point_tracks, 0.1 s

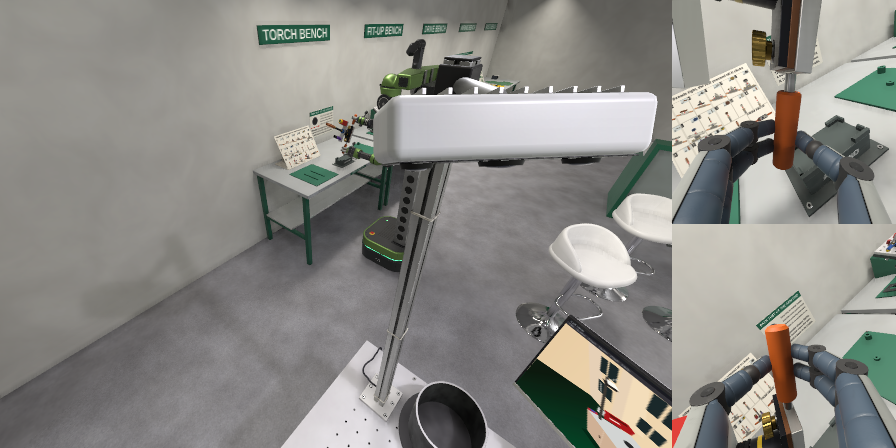R 162 -887 2374, -46 -40 79, 80 19 56, 17, tips 0 -20 144, 12 14 145, -12 15 145. L 74 -642 2430, -50 -37 78, 80 15 58, 17, tips 0 18 145, 12 -16 146, -12 -16 146. Base. Camera 1866, 1 -81 -59
0: (361.6, 119.9, 2.278)
1: (352.4, 117.5, 2.363)
2: (355.8, 119.3, 2.384)
3: (0.000, -0.020, 0.144)
4: (0.012, 0.014, 0.145)
5: (-0.012, 0.015, 0.145)
10: (351.0, 151.4, 2.336)
11: (345.2, 149.6, 2.441)
12: (341.8, 148.3, 2.419)
13: (0.000, 0.018, 0.145)
14: (0.012, -0.016, 0.146)
15: (-0.012, -0.016, 0.146)
base: (0.000, 0.000, 0.000)

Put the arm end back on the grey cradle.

0: (363.0, 121.7, 2.306)
1: (354.2, 120.0, 2.395)
2: (355.9, 121.4, 2.408)
3: (0.000, 0.010, 0.129)
4: (0.012, -0.008, 0.134)
5: (-0.012, -0.008, 0.134)
10: (349.7, 151.4, 2.330)
11: (342.7, 150.1, 2.430)
12: (340.8, 148.9, 2.416)
13: (0.000, -0.011, 0.131)
14: (0.012, 0.009, 0.134)
15: (-0.012, 0.010, 0.133)
